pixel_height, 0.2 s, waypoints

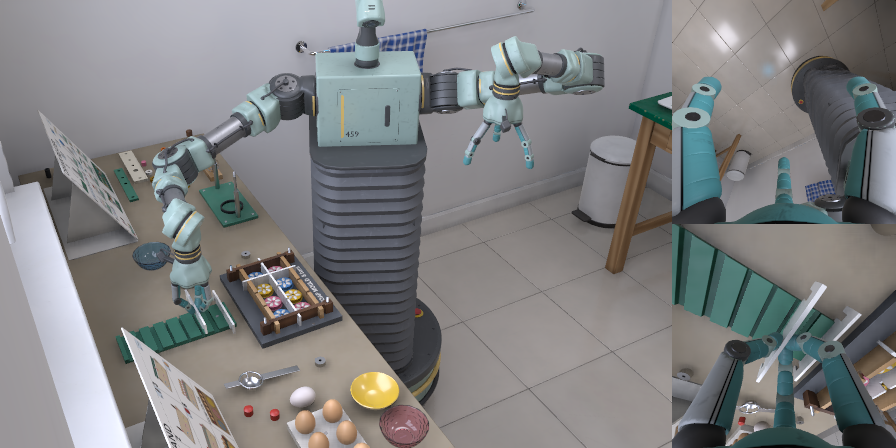R -341 1140 1323, 0 100 0, 89 0 46, 1, tips 0 -9 147, 6 6 145, -6 6 145. L 377 845 1531, 0 100 0, -93 0 -37, 142, tips 0 82 147, 71 -41 147, -71 -41 147. Base. Camera 1200, 0 56 83, 100 1 0

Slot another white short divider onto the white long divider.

R202295087500483500511t500521488i481487486m519486484 L497152355 B500500500
